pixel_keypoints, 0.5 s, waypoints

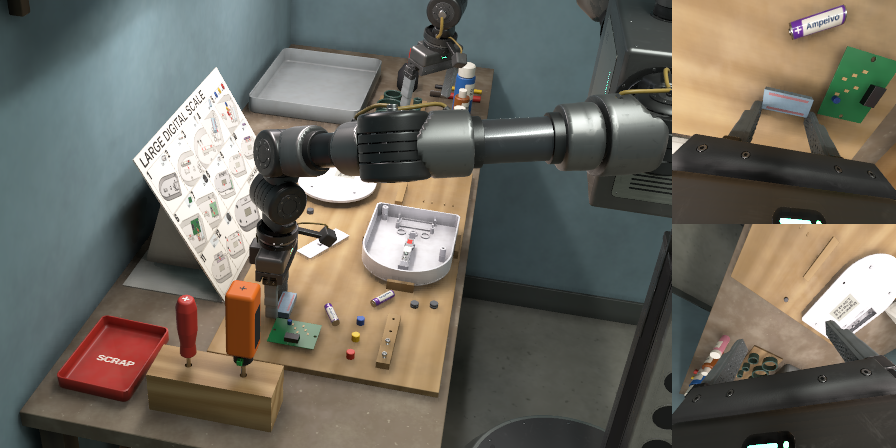R 195 -275 1838, -13 77 62, -79 29 -54, 110. L -104 131 1488, -5 85 53, -19 52 -83, 59. Base. Camera 936, 5 -84 -53

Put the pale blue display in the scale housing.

R600234500 L442522505434631500448584509 B500500500
